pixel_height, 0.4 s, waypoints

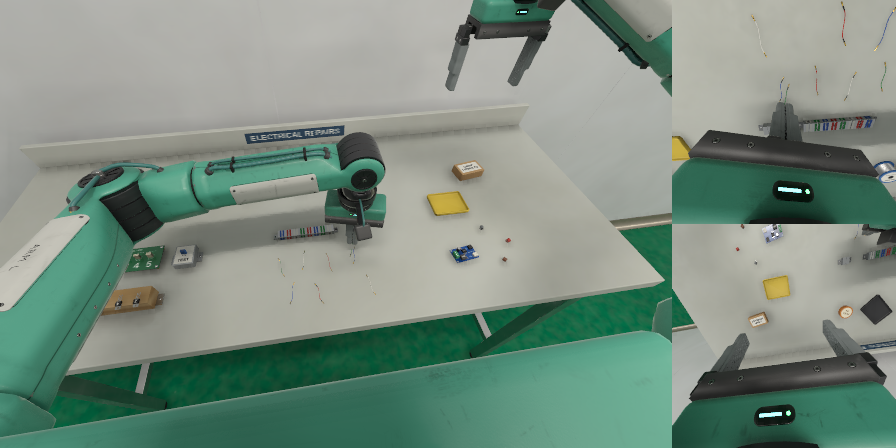R 264 241 514, 0 100 0, -99 0 -14, 110. L 35 502 353, -1 100 0, -99 -1 12, 1. Camera 552, 0 79 61, 100 0 0

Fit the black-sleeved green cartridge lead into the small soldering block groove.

R483079310 L358217049500475500499
